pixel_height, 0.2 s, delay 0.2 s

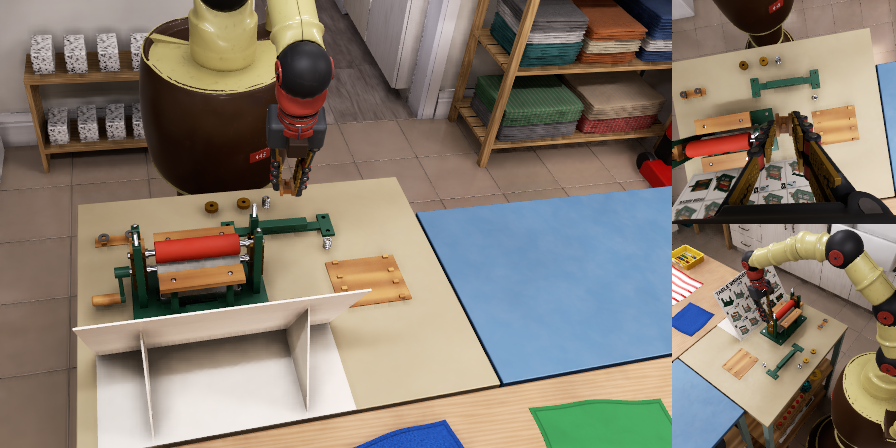R -3 777 949, -4 96 26, 99 1 14, 25. Base. Camera 1017, 7 68 73, 99 -11 0

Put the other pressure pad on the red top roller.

R256198235503489500491 B500500500
